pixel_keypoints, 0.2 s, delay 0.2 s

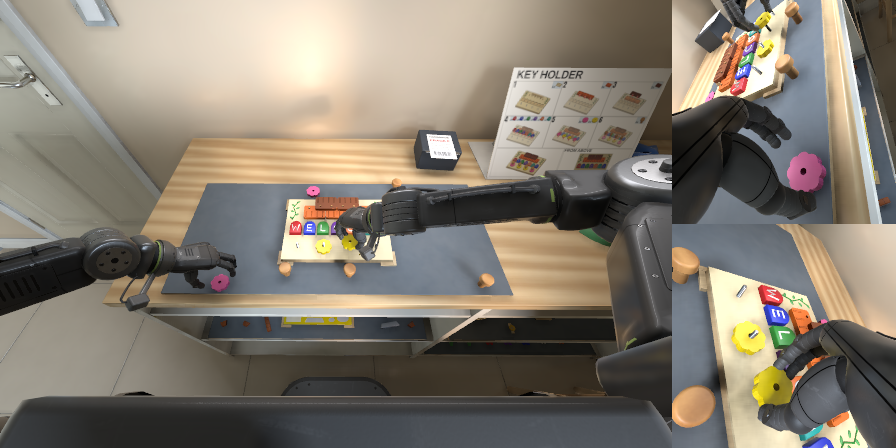R 34 38 595, 0 59 81, -71 -57 42, 33, tips 12 17 104, 20 62 106, 5 62 105, -9 36 47, -18 35 43. L -264 118 558, 0 59 81, -86 41 -30, 53, tips 13 -6 105, 20 -72 105, 5 -72 105, -8 -33 55, -18 -32 50. Base. Head 0 54. Camera 565, 0 -59 -81

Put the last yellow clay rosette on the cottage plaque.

R517474502520530507508516496t501516497i499491498m500494498r500500500l501499501 L356537499365589501395568498t500500500i500500500m500500500r500500499l500500500 B500500500
